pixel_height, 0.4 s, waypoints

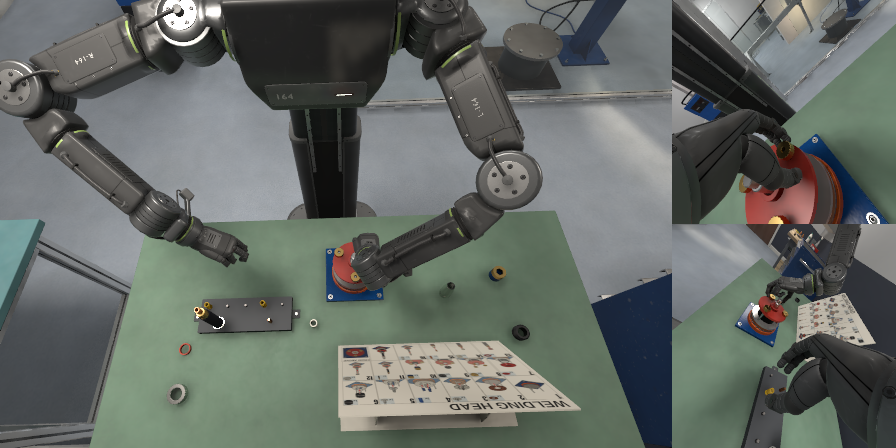R -263 732 305, 0 100 0, 97 0 -24, 37, tips 12 15 105, 20 64 105, 5 64 106, -9 34 55, -18 33 50. L 71 820 333, 0 100 1, 2 1 -100, 36, tips 13 -17 104, 20 -64 105, 5 -66 106, -8 -34 56, -18 -33 50. Base. Camera 936, -2 89 46, 100 2 0

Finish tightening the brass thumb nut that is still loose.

R231253204500500500501t500500500m500499500r500500499l500500500 L367256116499536499485t500500500i498512498m500515496r500500499l500500499 B500500500
